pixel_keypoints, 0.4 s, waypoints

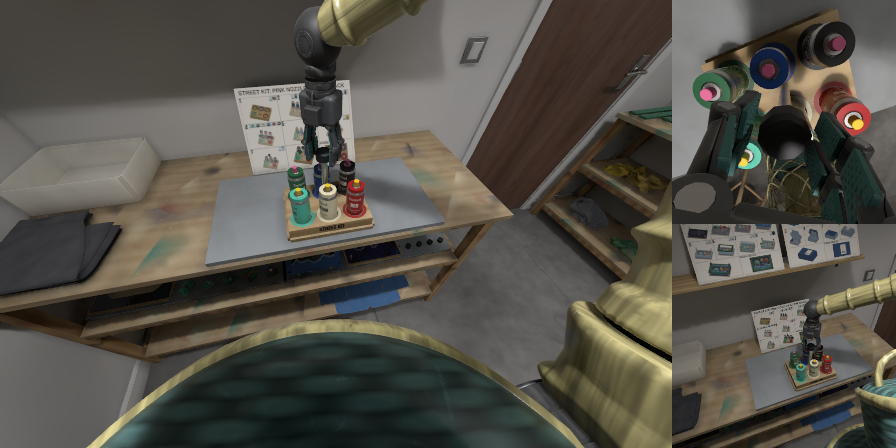R -32 -183 580, 0 64 77, 91 32 -27, 54. Camera 1379, 0 -65 -76

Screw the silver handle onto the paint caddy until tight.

R484321499473399465500388534
